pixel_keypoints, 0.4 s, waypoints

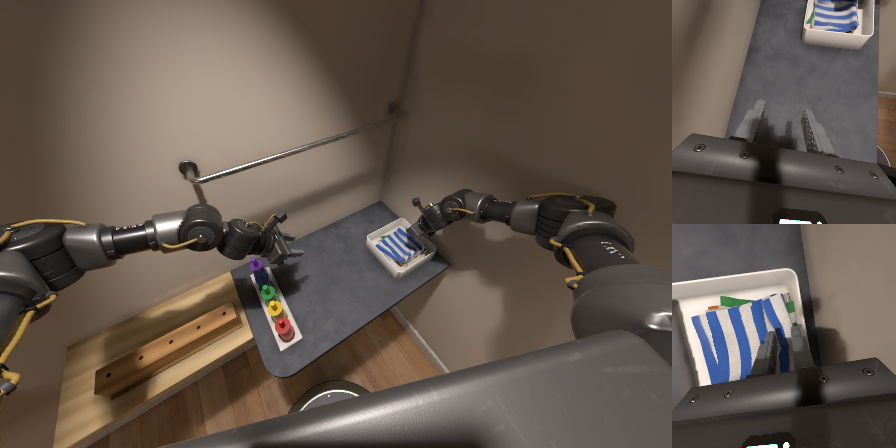R 308 31 902, -7 26 96, 81 -55 20, 20. L -126 67 695, 47 15 87, 52 74 -42, 49. Base. Head -11 49. Camera 773, 0 -66 -75

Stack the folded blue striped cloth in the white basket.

R590492483572509486581501485 L430526499 B500500500
